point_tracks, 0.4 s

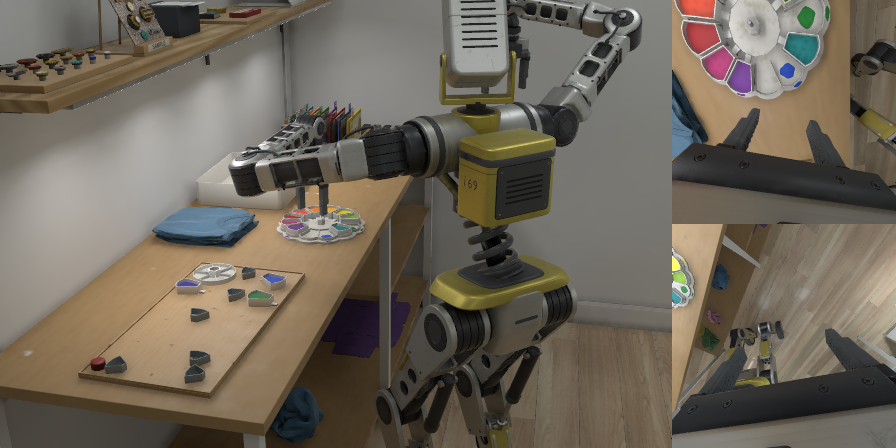R 434 -355 2098, 2 93 36, 88 -19 43, 110. L -60 -43 2056, 2 93 37, 75 23 -63, 66. Base. Camera 1588, -2 -93 -36
0: (505.5, 38.4, 2.055)
1: (482.6, 88.4, 2.070)
2: (522.7, 82.8, 2.126)
10: (309.6, 160.7, 2.011)
11: (323.9, 209.8, 2.029)
12: (299.2, 202.5, 2.083)
base: (0.000, 0.000, 0.000)

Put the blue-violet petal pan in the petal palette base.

10: (274.4, 171.1, 1.941)
11: (291.0, 221.2, 1.961)
12: (263.2, 214.9, 2.007)
